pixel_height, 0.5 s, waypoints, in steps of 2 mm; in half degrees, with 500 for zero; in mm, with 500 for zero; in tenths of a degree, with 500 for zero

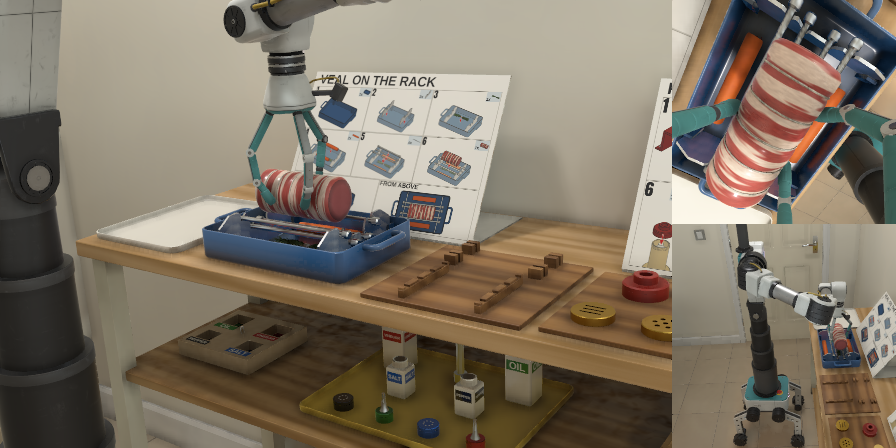R -87 350 1366, -1 100 0, -60 -1 -80, 78, tips 0 -56 199, 34 22 199, -35 21 199. Base. Camera 1251, -2 28 96, 100 6 0

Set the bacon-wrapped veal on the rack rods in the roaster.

R295203446500500498485t500527497i492479497m505483497 B500500500
